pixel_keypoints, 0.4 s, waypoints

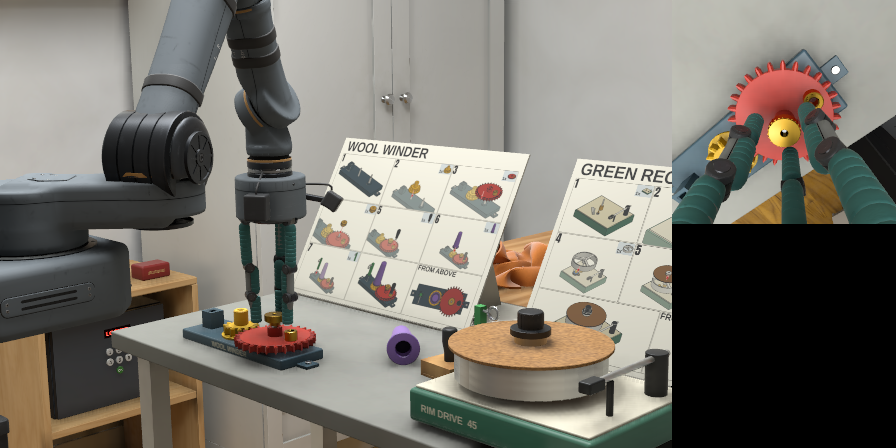R -88 126 1615, 2 98 18, 70 11 -70, 38. Base. Camera 482, -2 -98 -18

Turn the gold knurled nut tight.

R435506500428624497448631503 B500501500
